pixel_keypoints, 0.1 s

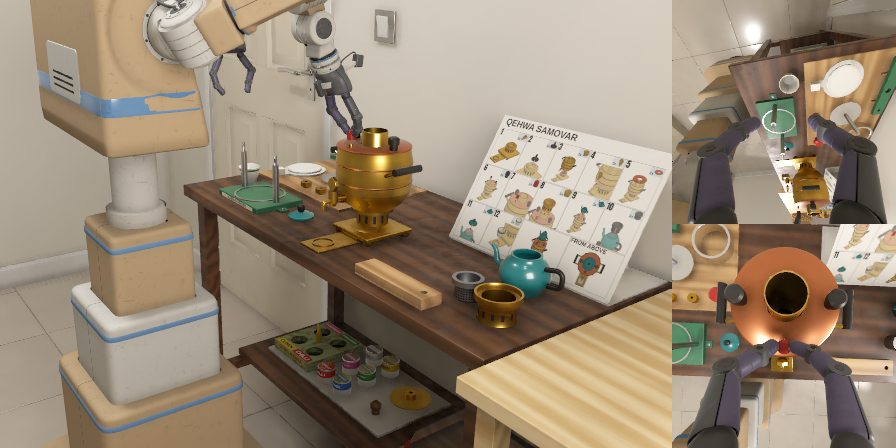R 30 -200 1603, 32 78 54, 58 29 -76, 11, tips 0 -14 145, 0 14 146. L -275 -368 2051, 12 98 13, 88 -16 45, 56, tips 0 37 146, 0 -36 147. Base. Camera 1392, 1 -94 -34

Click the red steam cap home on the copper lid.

R495284500511357497517359503t500520490i500471485 L392230500412295501384299499t500500500i500500500 B500500500
